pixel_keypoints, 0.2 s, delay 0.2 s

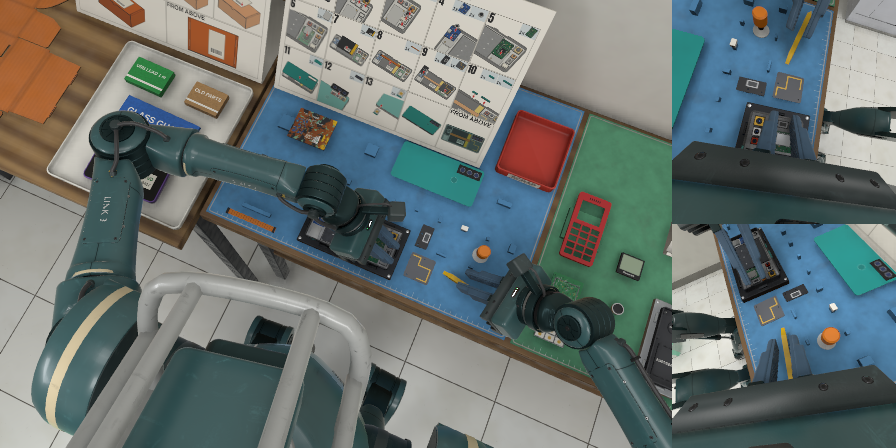R 223 97 921, -55 -18 82, 58 -78 22, 17. L 90 46 943, 53 45 72, -40 88 -26, 17. Base. Camera 949, -1 -29 -96

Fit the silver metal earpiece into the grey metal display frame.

R691617500 L516489495547554495556521496 B500500500
